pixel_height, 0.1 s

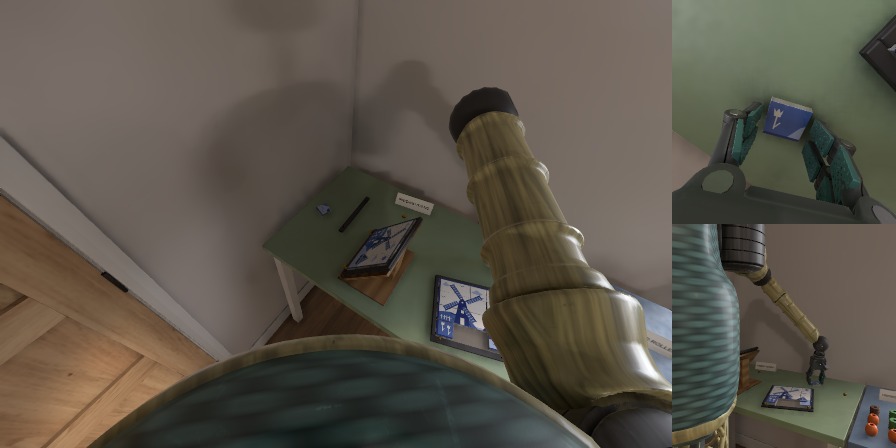R 602 857 521, -2 97 26, -100 -1 -6, 63. Camera 883, 0 77 64, 100 0 0

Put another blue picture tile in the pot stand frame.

R504263027500500500481
